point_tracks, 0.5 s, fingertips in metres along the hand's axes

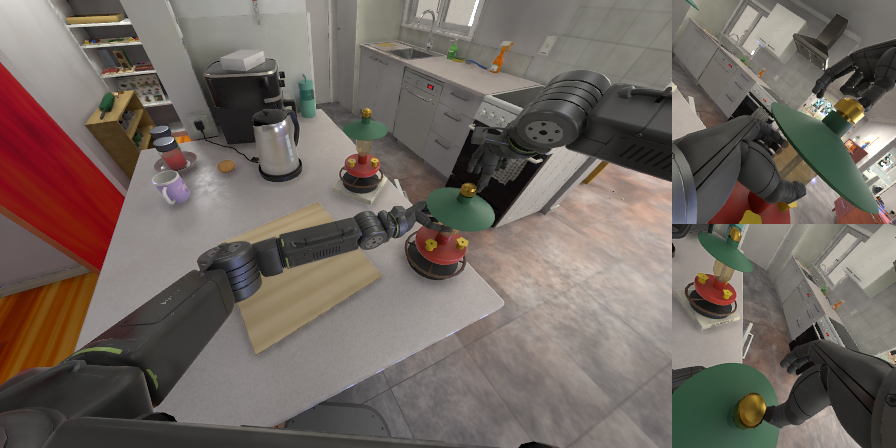R 305 -99 485, 1 68 74, 27 -71 65, 55, tips 11 10 105, 20 78 105, 5 77 105, -8 34 55, -18 32 50. L 270 -10 543, 95 30 -12, -31 71 -64, 46, tips 13 -10 104, 18 -69 105, 4 -69 105, -9 -68 102, -23 -66 92. Base. Camera 1486, -1 -67 -74
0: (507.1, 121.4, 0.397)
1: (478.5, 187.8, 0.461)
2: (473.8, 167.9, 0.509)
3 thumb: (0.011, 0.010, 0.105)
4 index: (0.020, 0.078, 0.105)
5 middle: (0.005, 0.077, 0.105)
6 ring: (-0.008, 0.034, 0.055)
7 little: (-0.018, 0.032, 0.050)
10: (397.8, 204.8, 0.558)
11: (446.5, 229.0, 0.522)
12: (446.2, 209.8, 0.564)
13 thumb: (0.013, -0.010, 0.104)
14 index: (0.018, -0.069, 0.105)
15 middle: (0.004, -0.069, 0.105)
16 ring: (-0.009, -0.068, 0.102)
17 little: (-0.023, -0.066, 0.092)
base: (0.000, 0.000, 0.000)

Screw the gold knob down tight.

0: (510.7, 125.0, 0.385)
1: (481.3, 194.2, 0.446)
2: (475.3, 170.6, 0.501)
3 thumb: (0.013, 0.001, 0.105)
4 index: (0.020, 0.077, 0.105)
7 little: (-0.018, 0.033, 0.050)
10: (398.0, 205.8, 0.560)
11: (446.4, 227.7, 0.529)
12: (446.2, 213.0, 0.562)
13 thumb: (0.011, -0.033, 0.100)
14 index: (0.018, -0.058, 0.104)
15 middle: (0.004, -0.063, 0.104)
16 ring: (-0.010, -0.067, 0.102)
